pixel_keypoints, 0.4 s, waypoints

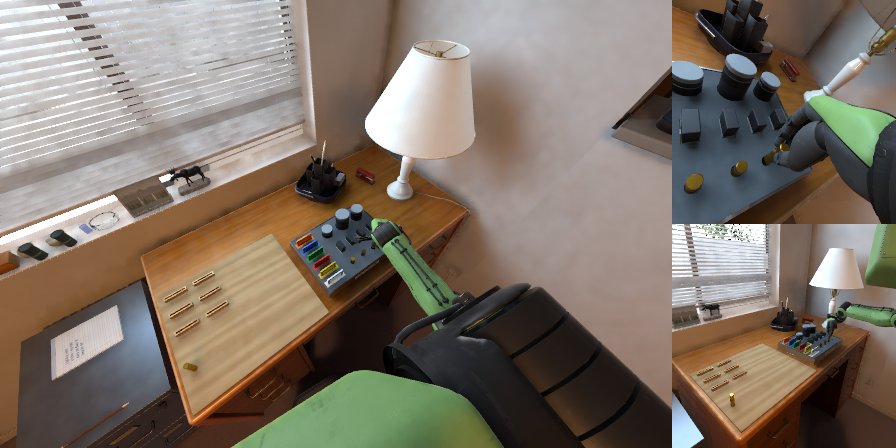R 145 59 893, 2 57 82, 12 -82 56, 7, tips 15 36 125, 24 58 126, 7 59 125, -10 43 55. Base. Head -28 52. Camera 842, 0 -62 -79

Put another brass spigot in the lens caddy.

R542494505537526507538521500t502514496i498492497m500494498r500500500 B500500500 E501500
